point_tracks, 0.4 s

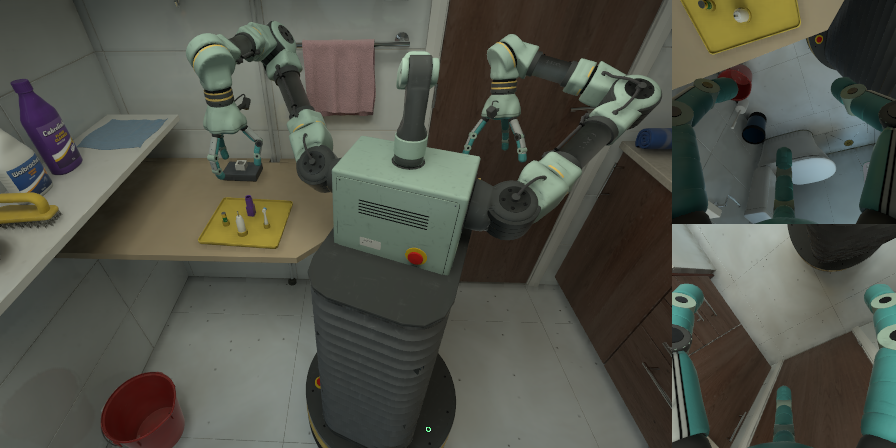R 437 -196 971, 8 92 39, -39 -33 86, 142, tips 0 -82 147, 71 41 147, -71 41 147. L -249 -150 876, 2 77 64, 99 -10 9, 92, tips 0 54 147, 46 -27 147, -47 -27 147. Base. Camera 768, -2 -77 -64
0: (500.8, 104.5, 0.924)
1: (521.1, 156.0, 0.901)
2: (474.6, 146.4, 1.041)
3: (0.000, -0.082, 0.147)
4: (0.071, 0.041, 0.147)
5: (-0.071, 0.041, 0.147)
10: (222.6, 114.2, 0.799)
11: (256.5, 159.6, 0.881)
12: (209.9, 163.4, 0.871)
13: (0.000, 0.054, 0.147)
14: (0.046, -0.027, 0.147)
15: (-0.047, -0.027, 0.147)
base: (0.000, 0.000, 0.000)

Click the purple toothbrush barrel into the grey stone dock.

0: (501.5, 104.6, 0.924)
1: (521.7, 156.1, 0.902)
2: (475.1, 146.4, 1.041)
10: (223.4, 113.9, 0.799)
11: (257.2, 159.4, 0.881)
12: (210.5, 163.1, 0.870)
13: (0.000, 0.055, 0.147)
base: (0.089, -0.030, -0.073)
